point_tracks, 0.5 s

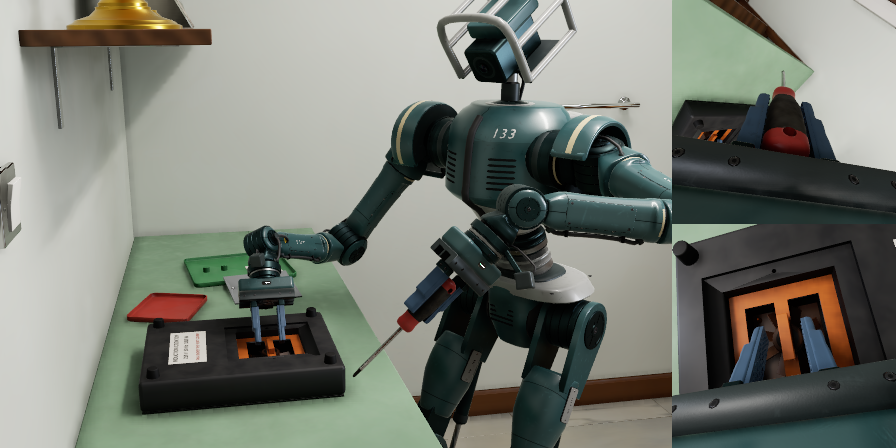R -130 224 1508, 12 88 -45, -98 5 -18, 36. L 124 124 1118, -70 72 6, -55 -47 -69, 31. Base. Camera 659, -1 -97 -25
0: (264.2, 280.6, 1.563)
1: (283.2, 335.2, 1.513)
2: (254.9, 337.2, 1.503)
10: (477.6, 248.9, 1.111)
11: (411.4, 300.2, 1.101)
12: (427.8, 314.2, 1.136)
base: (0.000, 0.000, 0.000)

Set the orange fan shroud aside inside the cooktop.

0: (264.2, 283.0, 1.564)
1: (274.0, 338.3, 1.511)
2: (263.9, 339.0, 1.507)
10: (477.7, 248.8, 1.111)
11: (416.5, 304.4, 1.111)
12: (423.0, 309.9, 1.125)
